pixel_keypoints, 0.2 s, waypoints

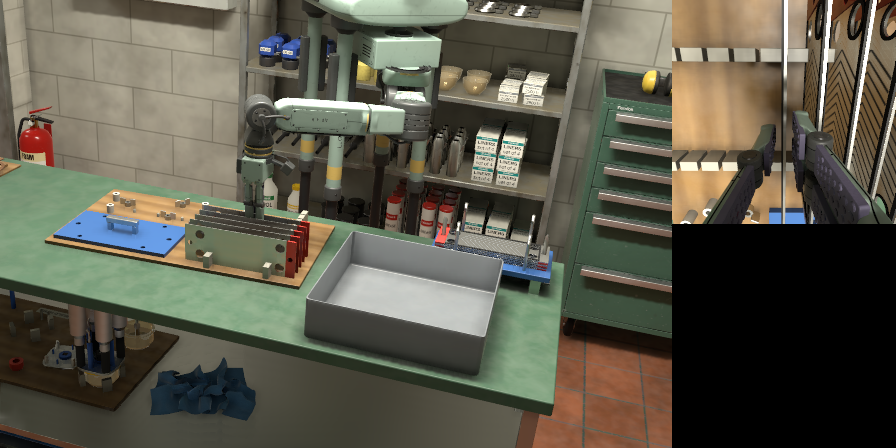R -186 -24 1868, -7 91 41, -23 39 -89, 15. Base. Camera 870, 7 -91 -42

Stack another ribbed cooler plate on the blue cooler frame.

R422412500421481497419485504 B500500500
